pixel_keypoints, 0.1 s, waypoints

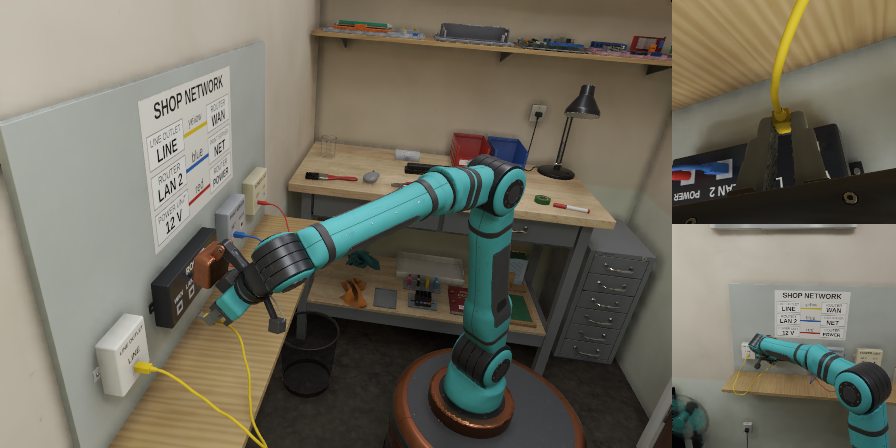R -236 177 920, -66 51 56, -37 43 -82, 13. Camera 713, 7 -89 -44

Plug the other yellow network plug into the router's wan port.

R409571517371616489367624499
